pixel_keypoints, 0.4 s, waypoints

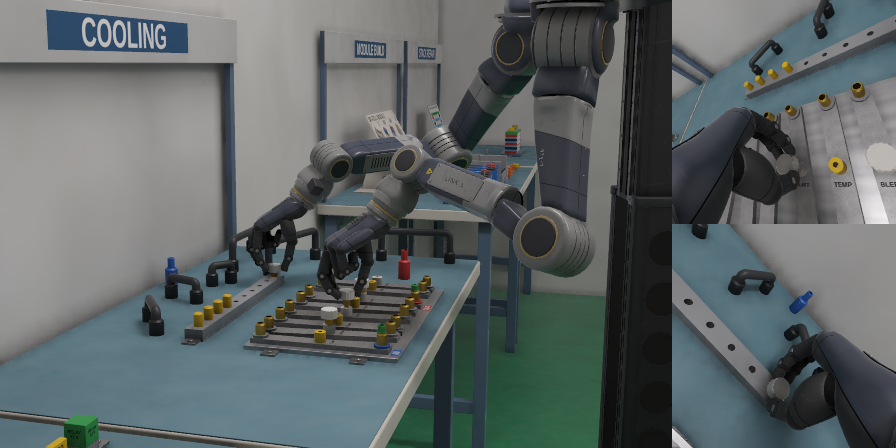R -124 81 1797, -1 98 18, -100 -1 1, 23, tips 15 26 125, 24 63 125, 7 64 125, -10 40 66, -21 39 60. L 18 112 1536, 0 98 17, 99 -2 14, 18, tips 15 -30 124, 24 -62 125, 6 -64 125, -10 -43 56, -22 -42 51. Base. Camera 440, 0 -98 -18

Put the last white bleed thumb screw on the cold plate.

R438461498445550498433549498t501519494i499493498m499490497r500500496l501501496 L510494499516597499503598500t500479493i498510497m500513495r500500500l500500500 B500500500
